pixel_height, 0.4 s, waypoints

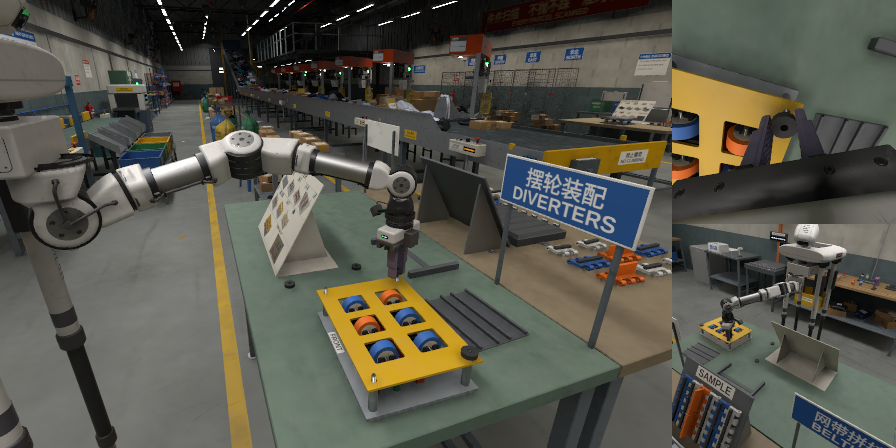R 145 434 803, 0 100 0, 68 0 73, 27. Base. Camera 534, 0 36 93, 100 1 0

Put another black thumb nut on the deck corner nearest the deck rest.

R395276082501500499473 B500500500
